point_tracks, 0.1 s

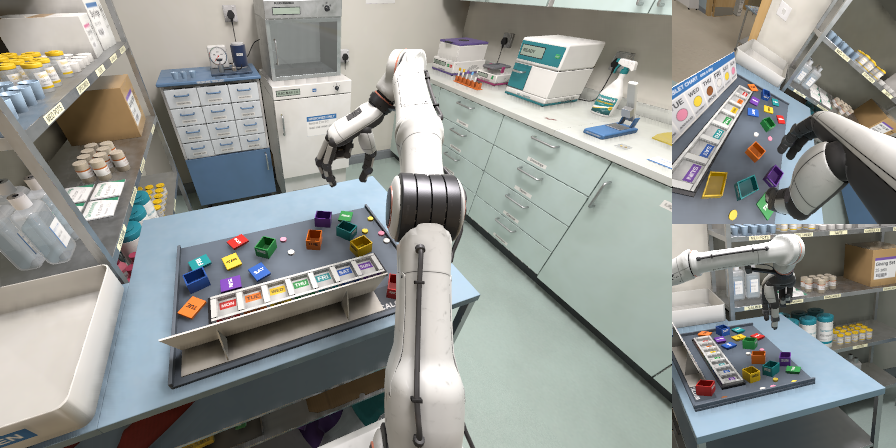R 32 -129 810, 0 77 63, -99 8 -10, 64, tips 21 24 176, 33 109 178, 9 109 178, -14 57 94, -30 56 84. Base. Camera 632, 0 -77 -64
0: (347.8, 133.9, 0.734)
1: (361.6, 175.1, 0.814)
2: (331.5, 177.1, 0.806)
3: (0.021, 0.024, 0.176)
4: (0.033, 0.109, 0.178)
5: (0.009, 0.109, 0.178)
6: (-0.014, 0.057, 0.094)
7: (-0.030, 0.056, 0.084)
base: (0.000, 0.000, 0.000)

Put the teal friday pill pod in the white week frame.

0: (352.7, 137.6, 0.765)
1: (365.7, 177.8, 0.841)
2: (336.4, 177.9, 0.841)
4: (0.034, 0.109, 0.178)
5: (0.009, 0.109, 0.177)
